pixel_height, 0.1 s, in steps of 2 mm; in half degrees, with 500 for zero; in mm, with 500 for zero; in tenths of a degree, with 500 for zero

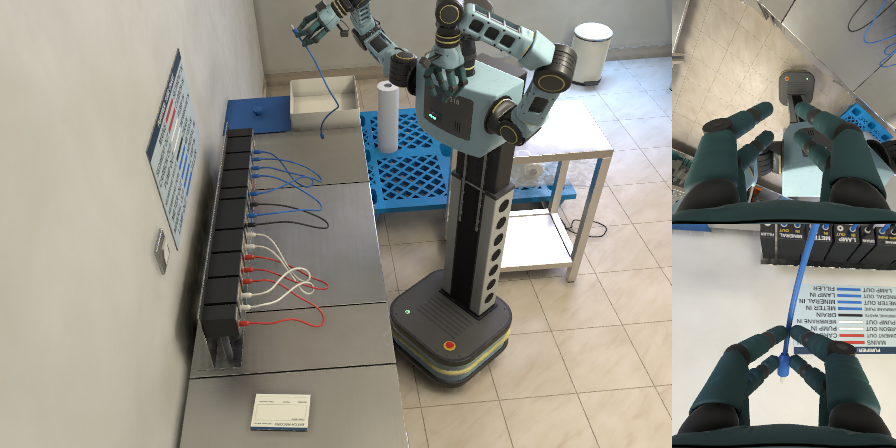R -157 881 1902, -83 54 -10, 12 1 -99, 1, tips 19 -4 131, 19 14 133, -19 13 130, -19 -12 130. L 232 825 1414, 0 100 0, -64 0 77, 22, tips 19 19 131, 19 -19 131, -19 -19 131, -19 19 132. Base. Camera 2325, -4 67 75, 100 6 0

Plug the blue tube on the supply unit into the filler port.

R302036722500500500499t500515492i500475488m500481491r500517492 L444091750500500500501t500500501i500499500 B492490500
